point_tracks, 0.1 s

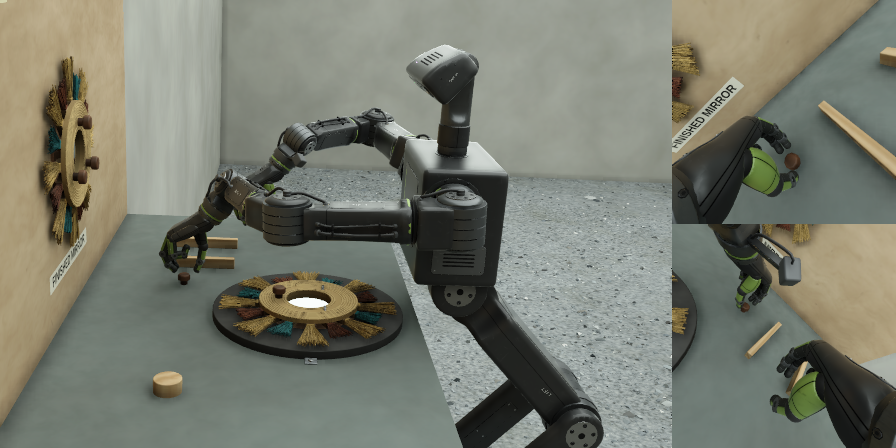R -197 -13 2054, -6 95 31, -97 1 -23, 34, tips 14 22 124, 24 71 125, 7 71 125, -10 41 66, -21 39 59. L -338 94 1894, -6 95 31, 100 7 -2, 34, tips 15 -22 125, 24 -71 125, 6 -71 125, -10 -40 66, -21 -39 60. Base. Camera 1580, 6 -95 -31
0: (255.9, 170.2, 2.018)
1: (265.3, 217.8, 2.061)
2: (243.3, 218.0, 2.048)
3: (0.014, 0.022, 0.124)
4: (0.024, 0.071, 0.125)
5: (0.007, 0.071, 0.125)
6: (-0.010, 0.041, 0.066)
7: (-0.021, 0.039, 0.059)
10: (185.2, 214.2, 1.857)
11: (196.8, 265.8, 1.893)
12: (173.0, 264.1, 1.895)
13: (0.015, -0.022, 0.125)
14: (0.024, -0.071, 0.125)
15: (0.006, -0.071, 0.125)
16: (-0.010, -0.040, 0.066)
17: (-0.021, -0.039, 0.060)
base: (0.000, 0.000, 0.000)

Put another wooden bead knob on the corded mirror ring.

0: (255.9, 170.4, 2.017)
1: (265.2, 218.0, 2.060)
2: (243.4, 218.2, 2.048)
7: (-0.022, 0.039, 0.059)
10: (185.1, 214.6, 1.855)
11: (196.8, 266.3, 1.892)
12: (172.9, 264.5, 1.893)
